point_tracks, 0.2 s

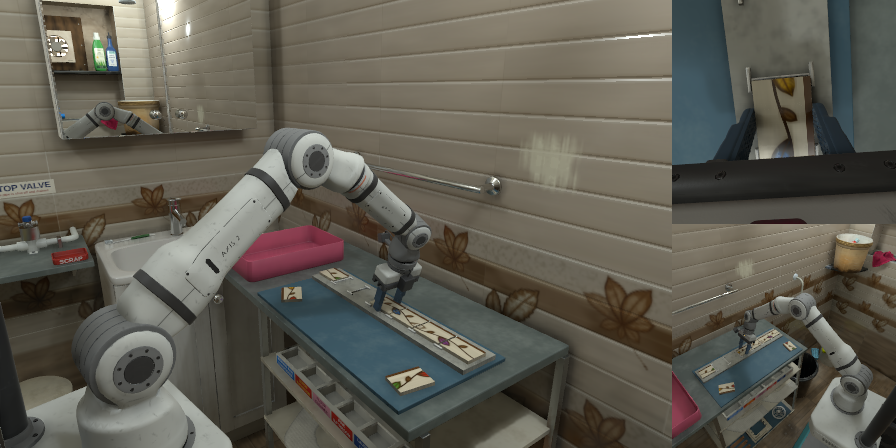R 131 199 1166, -18 82 54, 83 -16 53, 55. Camera 560, -1 -96 -28
0: (399.0, 264.9, 1.101)
1: (375.1, 305.2, 1.146)
2: (398.1, 297.8, 1.186)

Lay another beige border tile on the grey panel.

0: (399.0, 265.4, 1.102)
1: (373.1, 306.3, 1.143)
2: (400.0, 297.7, 1.190)
